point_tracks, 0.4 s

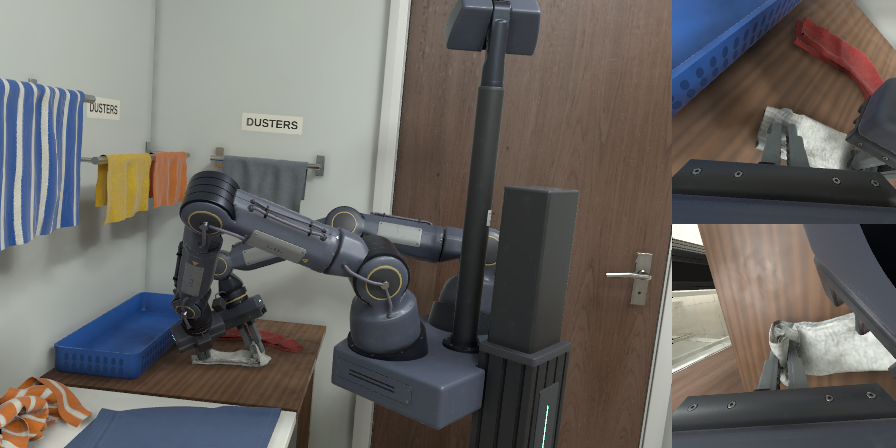R -191 303 1518, 39 92 5, -91 38 17, 8. L -315 308 1494, -4 68 73, 88 -32 35, 6. Base. Camera 552, 8 -99 -13
0: (236.0, 302.9, 1.511)
1: (261.1, 346.0, 1.515)
2: (250.7, 350.1, 1.520)
10: (196.6, 324.0, 1.406)
11: (207.7, 350.1, 1.498)
12: (197.2, 354.5, 1.489)
base: (0.000, 0.000, 0.000)

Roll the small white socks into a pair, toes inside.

0: (236.3, 301.2, 1.510)
1: (264.8, 343.1, 1.512)
2: (247.8, 349.7, 1.520)
10: (196.8, 325.2, 1.407)
11: (208.6, 351.2, 1.499)
12: (197.3, 355.9, 1.489)
